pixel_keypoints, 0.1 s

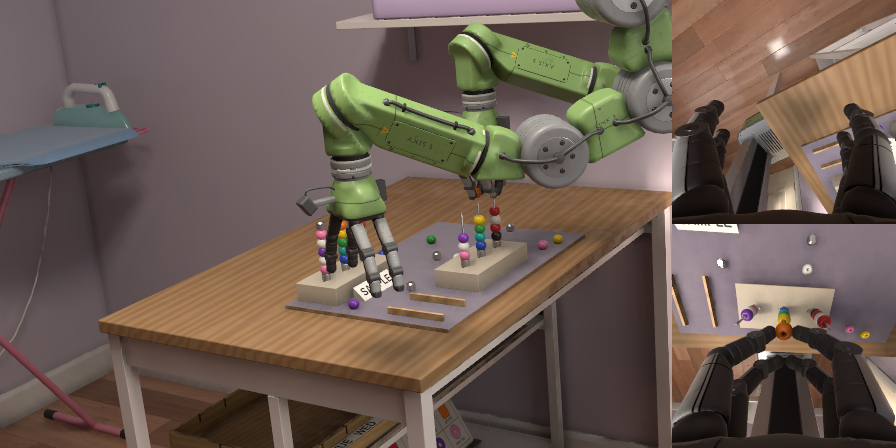R 269 -61 2011, 10 96 26, 52 -28 81, 15, tips 19 -15 147, 18 16 146, -18 9 144, -18 -8 144. L 41 73 1661, 11 96 27, -43 -20 88, 126, tips 18 74 147, 18 -74 147, -18 -74 147, -18 74 147. Base. Camera 676, -11 -96 -27

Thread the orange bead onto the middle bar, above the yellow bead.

R644350500647451503651446497t500505498i500492498m500500500r500500500 L518456500505555500550590500 B500500500
